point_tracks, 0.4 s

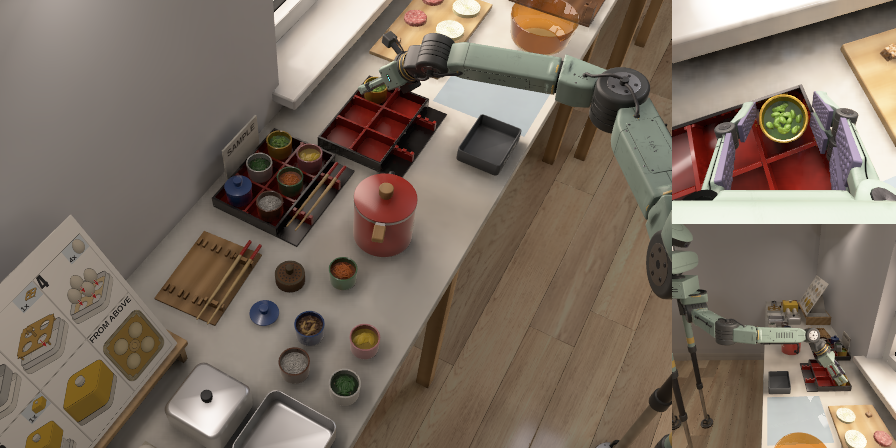R 93 -326 1757, -43 5 90, 77 -50 40, 63. Base. Camera 1247, 1 -61 -79
0: (402.4, 68.9, 1.649)
1: (361.9, 88.6, 1.740)
2: (389.1, 73.1, 1.773)
base: (0.000, 0.000, 0.000)

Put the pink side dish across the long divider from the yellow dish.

0: (403.8, 56.6, 1.612)
1: (361.5, 77.9, 1.703)
2: (390.9, 61.4, 1.738)
